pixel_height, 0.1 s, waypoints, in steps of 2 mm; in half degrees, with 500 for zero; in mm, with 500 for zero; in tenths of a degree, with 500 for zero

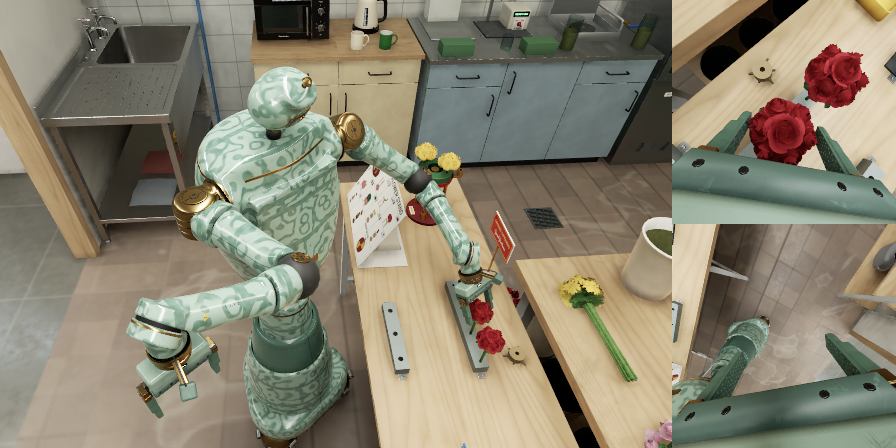R -256 805 393, 0 100 0, -70 0 -72, 110. L 465 1167 818, 31 87 -38, -78 1 -62, 87. Base. Camera 2118, 1 70 72, 100 -2 0

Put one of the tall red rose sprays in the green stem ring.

R186386656500500500500 L479312475500500500497 B500501500
